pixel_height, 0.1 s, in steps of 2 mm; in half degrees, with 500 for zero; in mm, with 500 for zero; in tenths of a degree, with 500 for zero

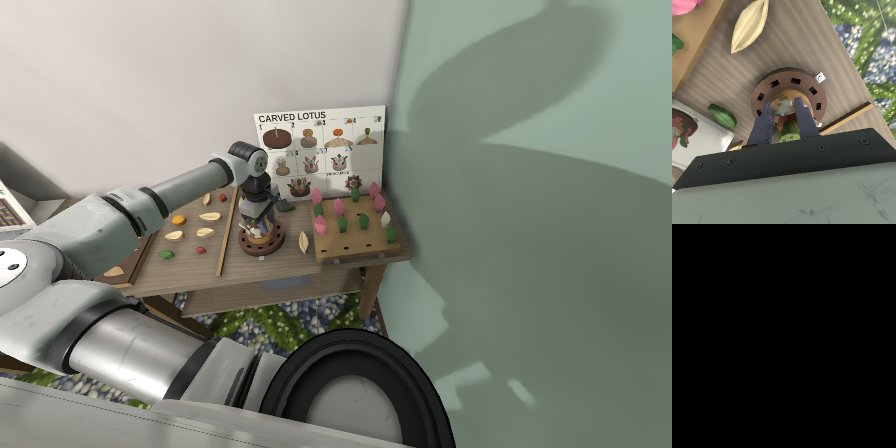R -201 501 430, -5 100 2, -36 1 -93, 29. Base. Camera 1388, 0 76 65, 100 0 0

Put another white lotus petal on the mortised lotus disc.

R267224443500500499499 B500500500
